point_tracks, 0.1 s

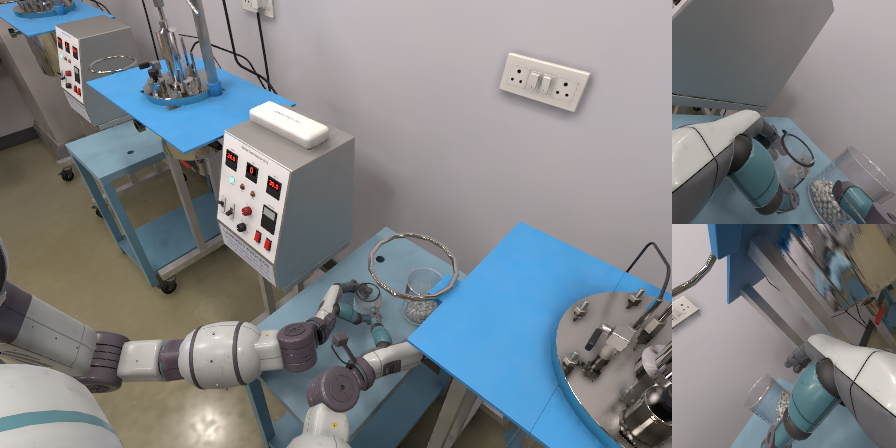R 157 215 927, 22 -45 86, 97 15 -17, 118, tips 21 -11 152, 29 127 154, 5 128 154. L 88 210 1066, 88 13 45, 27 65 -71, 59, tips 21 -18 153, 30 -95 155, 6 -98 155. Camera 1579, -1 -74 -67
0: (399.0, 355.7, 0.823)
1: (373.6, 311.6, 0.939)
2: (434.1, 322.8, 0.915)
3: (0.021, -0.011, 0.152)
4: (0.029, 0.127, 0.154)
5: (0.005, 0.128, 0.154)
10: (327.8, 300.6, 1.013)
11: (373.5, 314.7, 1.038)
12: (363.8, 291.1, 1.095)
13: (0.021, -0.018, 0.153)
14: (0.030, -0.095, 0.155)
15: (0.006, -0.098, 0.155)

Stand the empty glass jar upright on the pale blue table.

0: (398.9, 355.7, 0.823)
1: (373.6, 311.6, 0.939)
2: (434.1, 322.8, 0.915)
4: (0.029, 0.127, 0.155)
10: (327.9, 300.5, 1.012)
11: (373.7, 314.9, 1.037)
12: (363.8, 290.8, 1.095)
13: (0.021, -0.017, 0.153)
14: (0.030, -0.096, 0.155)
15: (0.006, -0.099, 0.155)
